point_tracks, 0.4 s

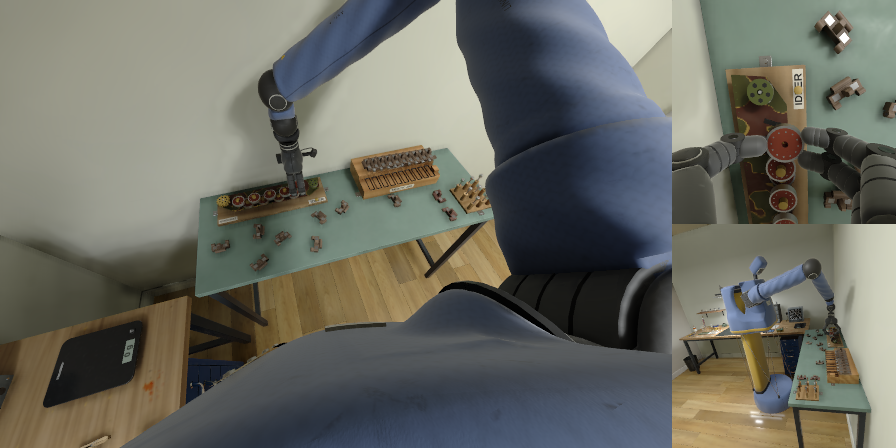R -145 -148 860, 1 54 84, 16 83 -53, 36, tips 0 -31 158, 15 28 160, -15 27 160. Base. Head -16 57. Camera 1532, 0 -54 -84
0: (291.8, 160.2, 0.759)
1: (296.7, 179.2, 0.875)
2: (297.6, 190.0, 0.845)
3: (0.000, -0.031, 0.158)
4: (0.015, 0.028, 0.160)
5: (-0.015, 0.027, 0.160)
base: (0.000, 0.000, 0.000)
head: (-0.278, 0.995)

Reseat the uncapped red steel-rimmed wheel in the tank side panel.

0: (293.2, 160.3, 0.772)
1: (297.2, 180.2, 0.884)
2: (299.2, 187.9, 0.863)
3: (0.000, -0.024, 0.156)
4: (0.015, 0.022, 0.158)
5: (-0.015, 0.022, 0.158)
